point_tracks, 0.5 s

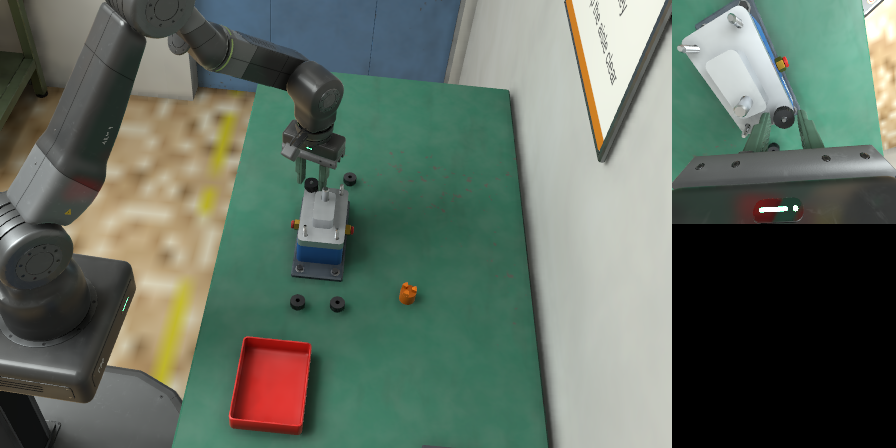R -47 -86 1497, -6 66 75, -91 -34 23, 35. Base. Camera 1175, 6 -66 -75
0: (313.3, 133.6, 1.408)
1: (323.5, 183.8, 1.491)
2: (298.3, 174.7, 1.504)
base: (0.000, 0.000, 0.000)

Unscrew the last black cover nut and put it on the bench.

0: (312.8, 133.6, 1.407)
1: (315.2, 181.0, 1.494)
2: (305.9, 177.6, 1.499)
